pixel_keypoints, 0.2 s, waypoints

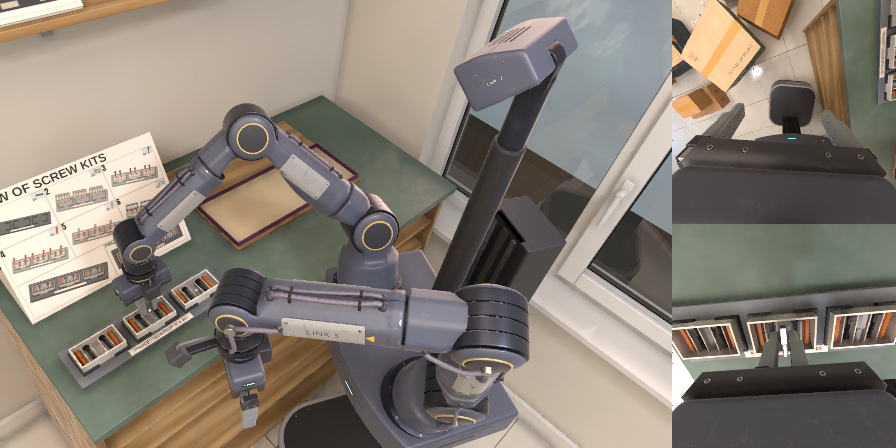R -424 187 1250, -13 69 71, 70 -45 56, 14. L -152 254 873, -13 69 71, -35 -70 62, 110. Base. Camera 1135, 13 -69 -71

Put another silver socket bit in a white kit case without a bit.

R305575505306630506317620503 L403678500 B500500501
